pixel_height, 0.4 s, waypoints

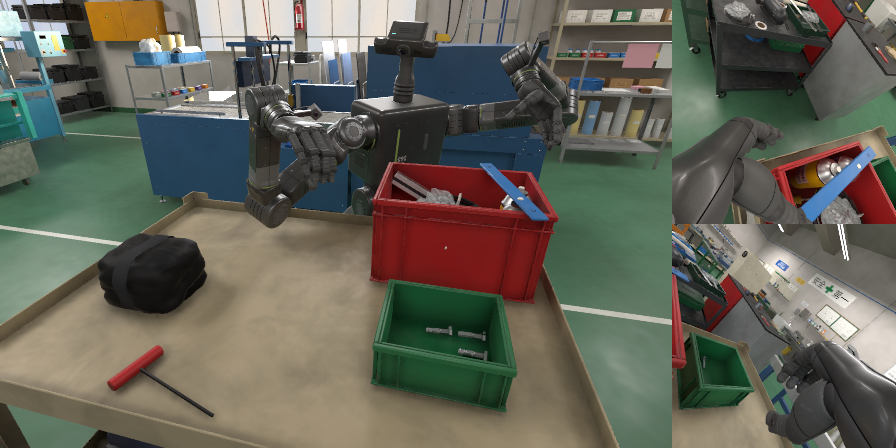R -31 239 665, 23 84 -49, 53 -54 -66, 36, tips 15 21 124, 21 72 126, 4 72 125, -12 73 122, -28 75 109. L 462 202 912, -53 55 -65, -84 -39 37, 96, tips 15 12 123, 21 -106 124, 4 -106 125, -13 -107 122, -28 -104 102. Camera 499, 0 44 90, 100 0 0

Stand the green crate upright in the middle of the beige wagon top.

R347230192496453522501t500500500i500500500m500500500r500500500l500500500 L532127297500500500500
